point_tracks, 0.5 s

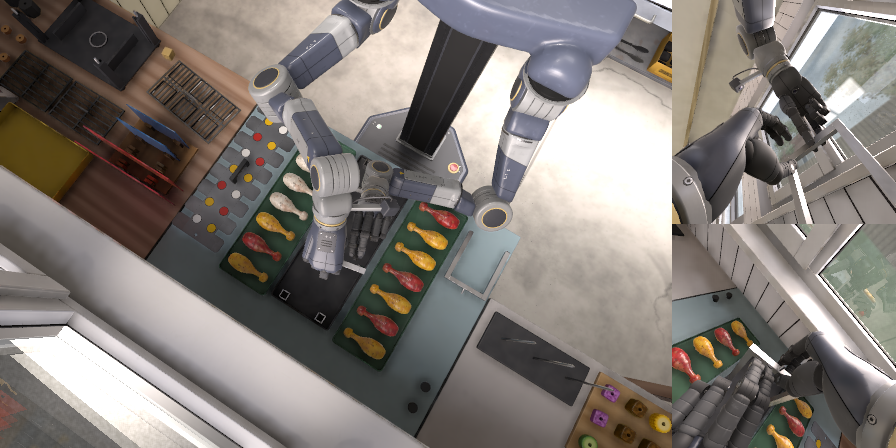R -1 71 874, 4 19 98, -20 96 -18, 6, tips 17 40 124, 21 62 127, 3 60 125, -10 40 66, -22 39 59. L 44 58 879, -20 96 -20, 1 21 98, 29, tips 15 -24 124, 25 -68 125, 6 -68 125, -10 -42 59, -22 -40 54. Base. Camera 1135, 0 -22 -98
0: (331.4, 249.5, 0.756)
1: (335.7, 250.9, 0.876)
2: (333.3, 263.0, 0.871)
3: (0.017, 0.040, 0.124)
4: (0.021, 0.062, 0.127)
5: (0.003, 0.060, 0.125)
6: (-0.010, 0.040, 0.066)
7: (-0.022, 0.039, 0.059)
10: (366.6, 196.7, 0.903)
11: (355.4, 252.5, 0.903)
12: (356.4, 249.1, 0.855)
13: (0.015, -0.024, 0.124)
14: (0.025, -0.068, 0.125)
15: (0.006, -0.068, 0.125)
16: (-0.010, -0.042, 0.059)
17: (-0.022, -0.040, 0.054)
base: (0.000, 0.000, 0.000)

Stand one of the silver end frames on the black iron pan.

0: (331.7, 249.0, 0.755)
1: (335.7, 251.8, 0.874)
2: (333.8, 261.2, 0.871)
3: (0.018, 0.066, 0.112)
4: (0.020, 0.050, 0.124)
5: (0.004, 0.048, 0.120)
7: (-0.021, 0.039, 0.059)
10: (408.3, 193.8, 0.870)
11: (390.1, 247.2, 0.907)
12: (390.7, 250.0, 0.851)
13: (0.015, -0.021, 0.124)
14: (0.024, -0.072, 0.125)
15: (0.006, -0.072, 0.125)
16: (-0.010, -0.040, 0.065)
17: (-0.021, -0.040, 0.058)
